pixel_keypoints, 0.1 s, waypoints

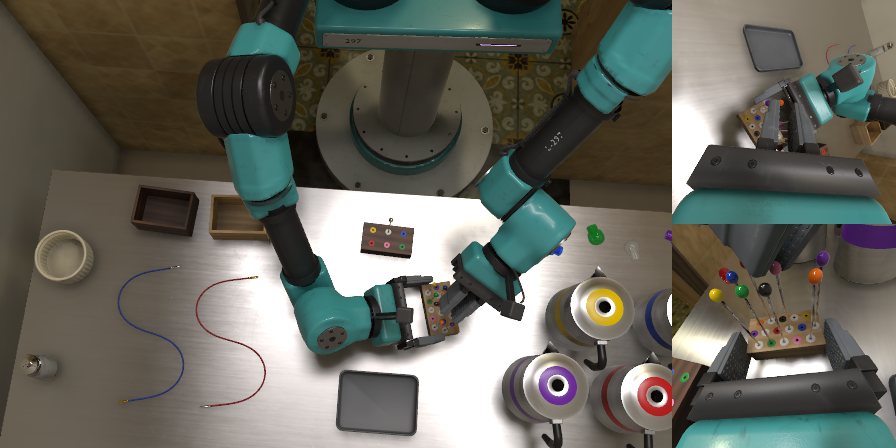R 157 147 1200, 93 -5 36, 16 95 -27, 90. L 185 132 1114, -61 68 40, -79 -57 -22, 14. Camera 1230, -1 -27 -96

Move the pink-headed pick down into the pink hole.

R526638500585584499596672501 L668547501
